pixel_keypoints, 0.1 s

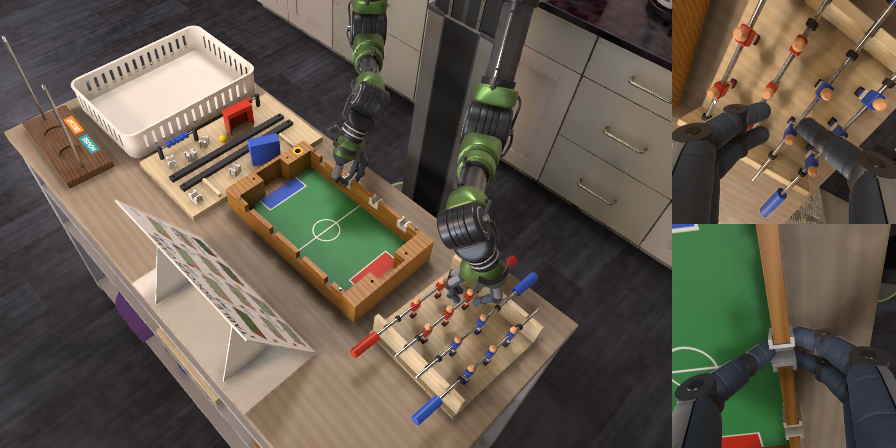R 35 -119 1525, 3 61 79, 74 -55 39, 14, tips 0 -16 144, 12 15 146, -12 15 146. L 275 152 1203, -7 56 83, 92 35 -15, 23, tips 0 21 145, 12 -20 147, -12 -20 147. Base. Camera 2056, 1 -62 -78

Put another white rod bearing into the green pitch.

R512383501510434503515428499t500514494i500489496m500489496 L647565500641614500619601500t500500501i500500500m500500500 B500500500
